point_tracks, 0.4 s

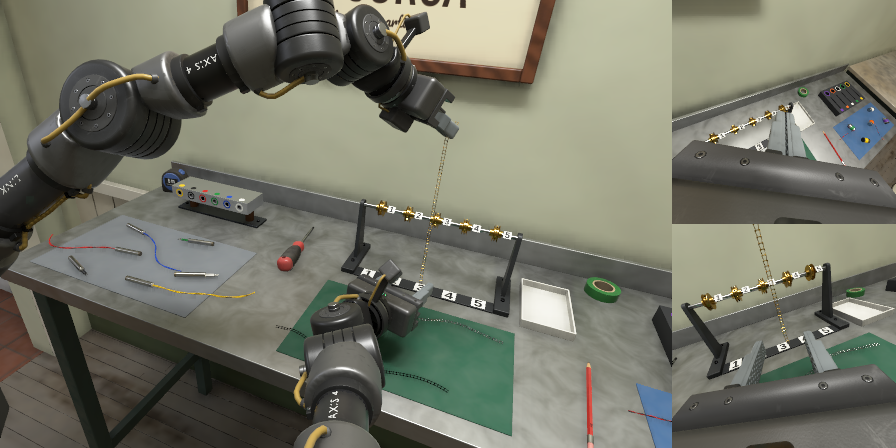R 130 103 717, 60 -24 77, 79 32 -52, 54. L 169 -144 621, 71 32 62, 48 43 -77, 1. Camera 1359, 6 -88 -47
0: (373.5, 309.4, 0.625)
1: (391.1, 273.9, 0.736)
2: (428.7, 290.7, 0.698)
10: (397.4, 85.5, 0.546)
11: (451.2, 129.3, 0.613)
12: (441.8, 125.8, 0.629)

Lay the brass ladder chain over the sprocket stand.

0: (386.2, 300.1, 0.660)
1: (401.3, 267.6, 0.771)
2: (437.6, 283.2, 0.733)
10: (397.4, 85.6, 0.547)
11: (451.0, 129.3, 0.614)
12: (441.9, 126.0, 0.629)
